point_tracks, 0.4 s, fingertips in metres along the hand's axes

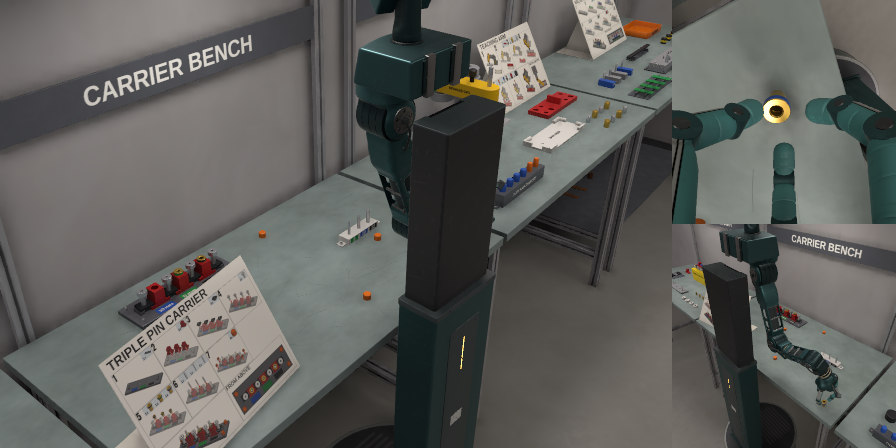R 395 10 2132, 1 86 51, -6 51 -86, 38, tips 0 -27 152, 24 14 152, -23 13 153. Base. Camera 1174, -1 -85 -52
0: (473.8, 190.4, 2.071)
1: (469.3, 221.5, 2.157)
2: (471.2, 231.8, 2.108)
3 thumb: (0.000, -0.027, 0.152)
4 index: (0.024, 0.014, 0.152)
5 middle: (-0.023, 0.013, 0.153)
base: (0.000, 0.000, 0.000)

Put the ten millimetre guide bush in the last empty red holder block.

0: (472.3, 193.1, 2.083)
1: (467.8, 224.2, 2.168)
2: (469.4, 233.5, 2.124)
3 thumb: (0.000, -0.023, 0.152)
4 index: (0.021, 0.012, 0.152)
5 middle: (-0.019, 0.011, 0.153)
